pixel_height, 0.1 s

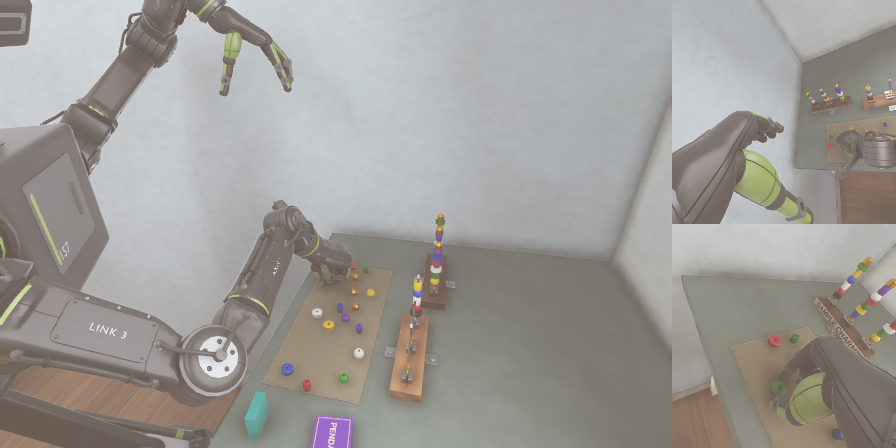R -33 529 731, -7 98 16, 92 0 40, 8, tips 15 31 124, 15 64 125, 6 44 72, -9 40 65, -21 39 58. L -154 106 760, 0 100 0, -97 0 -24, 96, tips 15 12 123, 21 -106 124, 4 -106 125, -13 -107 122, -28 -104 102. Base. Camera 544, -2 47 88, 100 4 0

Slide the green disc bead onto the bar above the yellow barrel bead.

R329279012500500500492t500505499i500497499m500500498r500500499l500500499 L255086438 B500500500
